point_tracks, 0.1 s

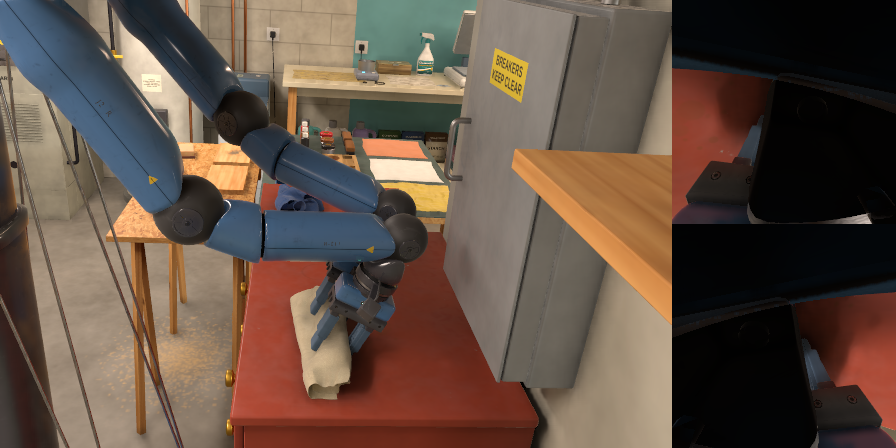R -7 202 997, -49 81 33, 87 43 24, 45. L -12 158 1095, -49 80 33, -87 -43 -24, 44. Base. Camera 1530, 6 -91 -40
0: (367.8, 289.6, 0.958)
1: (313.4, 338.4, 0.990)
2: (347.7, 353.5, 1.005)
10: (361.9, 258.6, 1.055)
11: (312.6, 303.7, 1.088)
12: (343.6, 317.9, 1.103)
base: (0.000, 0.000, 0.000)

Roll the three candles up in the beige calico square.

0: (371.9, 290.0, 0.959)
1: (315.2, 336.7, 0.988)
2: (347.2, 352.8, 1.004)
10: (365.6, 259.0, 1.056)
11: (314.3, 302.2, 1.087)
12: (343.0, 317.2, 1.102)
